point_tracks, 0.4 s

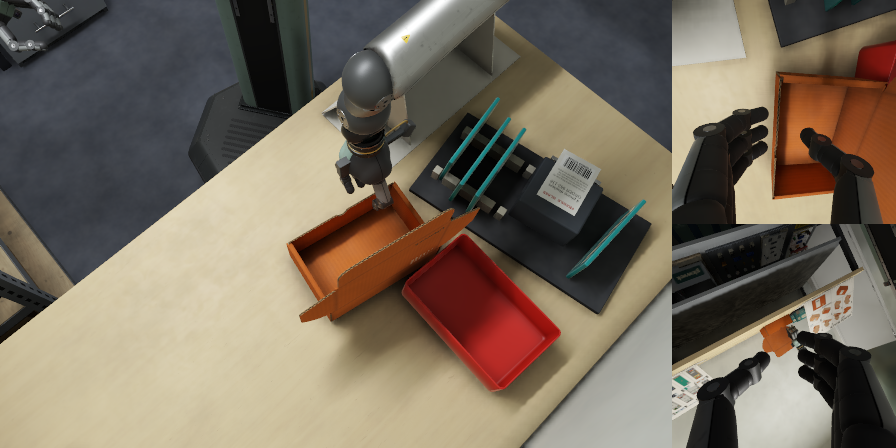R -604 -395 1144, 89 45 9, 46 -88 -12, 31, tips 0 -25 145, 23 23 147, 0 24 147, -23 24 146. L 59 -58 990, 8 46 88, 52 74 -43, 37, tips 0 28 145, 23 -26 146, 0 -26 147, -23 -26 147. Base. Camera 1838, -1 -35 -94
0: (-11.3, 4.2, 1.133)
1: (38.6, 43.6, 1.147)
2: (48.3, 20.8, 1.141)
3: (0.000, -0.025, 0.145)
4: (0.023, 0.023, 0.147)
5: (0.000, 0.024, 0.147)
6: (-0.023, 0.024, 0.146)
10: (365.5, 152.0, 0.884)
11: (376.5, 201.9, 0.978)
12: (359.2, 179.3, 1.002)
13: (0.000, 0.028, 0.145)
14: (0.023, -0.026, 0.146)
15: (0.000, -0.026, 0.147)
16: (-0.023, -0.026, 0.147)
base: (0.000, 0.000, 0.000)

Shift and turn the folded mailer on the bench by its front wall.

0: (-11.3, 4.2, 1.133)
1: (38.5, 43.8, 1.147)
2: (48.5, 20.6, 1.141)
3: (0.000, -0.025, 0.144)
4: (0.023, 0.024, 0.147)
5: (0.000, 0.024, 0.146)
6: (-0.023, 0.024, 0.147)
10: (364.1, 159.2, 0.910)
11: (373.3, 204.7, 1.006)
12: (359.9, 187.1, 1.026)
13: (0.000, 0.022, 0.144)
14: (0.023, -0.021, 0.146)
15: (0.000, -0.021, 0.147)
16: (-0.023, -0.021, 0.147)
